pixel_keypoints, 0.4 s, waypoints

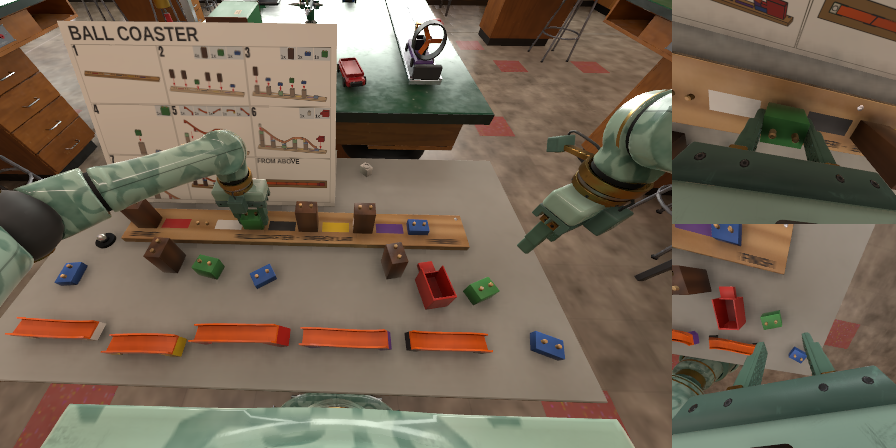R 347 26 432, 1 60 80, 92 -32 23, 50. L -210 -12 645, 1 60 80, 100 2 -2, 50. Base. Head 1 54. Camera 1320, 0 -59 -81

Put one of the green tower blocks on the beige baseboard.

R759447501 L403444509429494508407493507
